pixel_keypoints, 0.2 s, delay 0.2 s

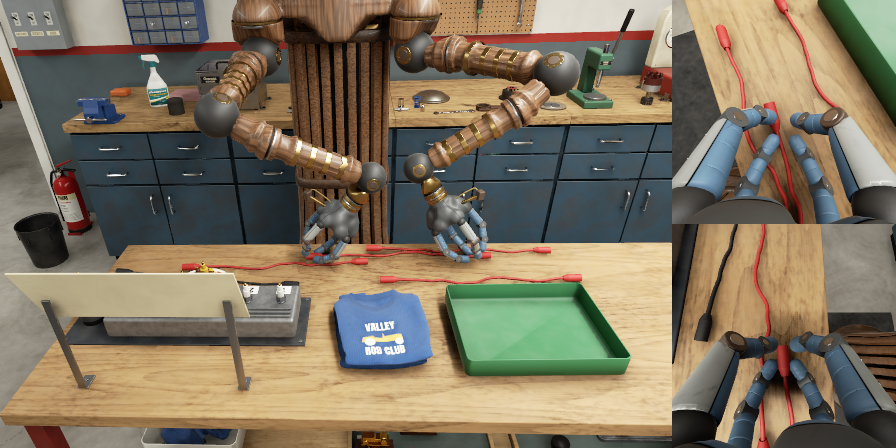R -66 77 1371, -56 70 44, 61 -1 79, 32, tips 0 -26 179, 25 0 179, 0 26 179, -26 0 179. L 380 78 1339, 56 81 18, 20 8 -98, 29, tips 0 26 179, 29 2 181, 0 -22 177, -25 0 179. Base. Camera 787, -3 -86 -51

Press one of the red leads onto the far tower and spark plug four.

R499496500471539503481539498t500500500i500500500m498500499r497503500 L616488500641544494633539500t500500499i500500500m499497502r500501500 B500500500
